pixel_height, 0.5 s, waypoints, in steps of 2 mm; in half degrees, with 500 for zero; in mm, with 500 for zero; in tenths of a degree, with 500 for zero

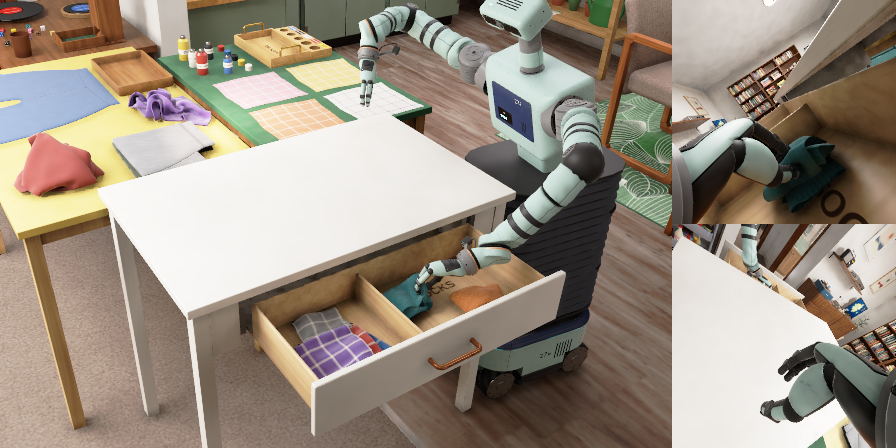R 112 880 2020, 0 100 0, -21 0 -98, 40, tips 13 13 105, 18 66 105, 4 65 105. L 229 1104 1400, -52 85 1, 78 47 41, 6, tips 12 -28 105, 18 -46 106, 3 -47 106. Base. Camera 1853, 1 55 84, 100 -2 0

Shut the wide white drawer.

R367098486500500500501t500500500i500500500m500500500 L420288374500500500522t501510499i499486499m500487499
